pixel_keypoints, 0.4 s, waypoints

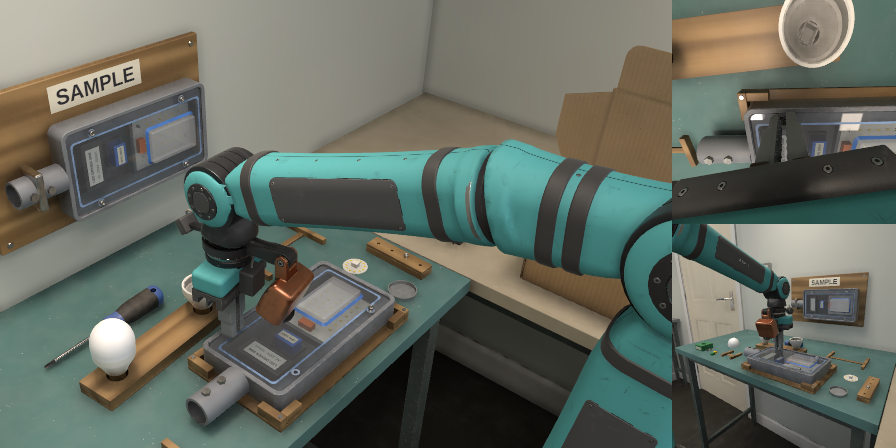R -146 141 1029, -5 83 55, 45 -48 76, 8. Camera 751, 5 -83 -55

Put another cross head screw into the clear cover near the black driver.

R393545500387661494404635505
